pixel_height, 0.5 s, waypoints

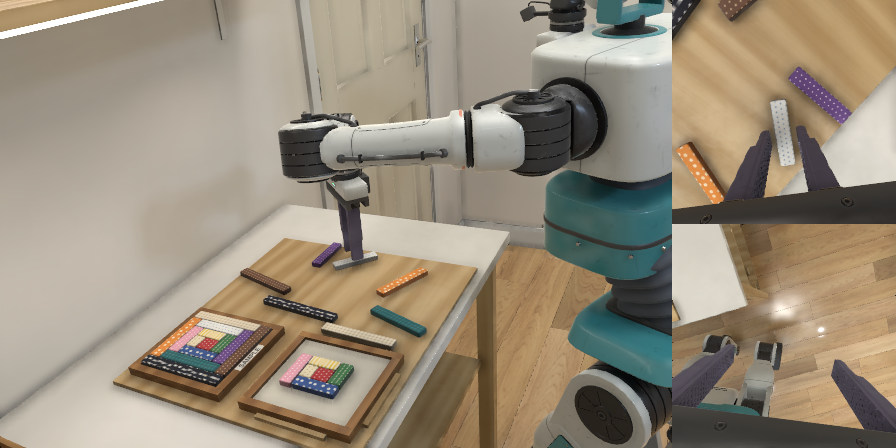R 425 418 1297, 0 100 0, 80 0 60, 128. L -35 627 1181, 0 100 0, -32 0 95, 34. Camera 669, -5 43 90, 99 11 0

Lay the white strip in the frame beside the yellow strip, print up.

R563111251 L353254029500500500500
